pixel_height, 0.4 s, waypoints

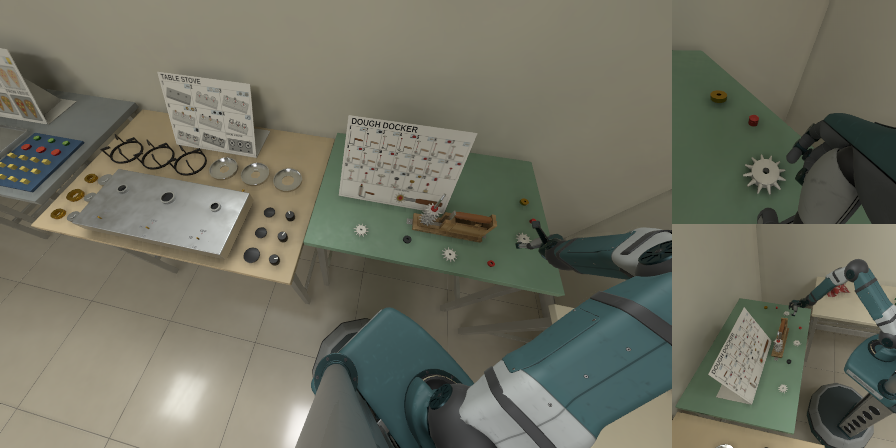R 671 724 311, -9 92 38, 98 1 20, 36, tips 15 12 113, 15 82 114, 6 44 74. Base. Head 50 62. Camera 763, 0 88 47, 100 0 0

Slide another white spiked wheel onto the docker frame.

R530242031500501499501t500500500i500500500m500500501
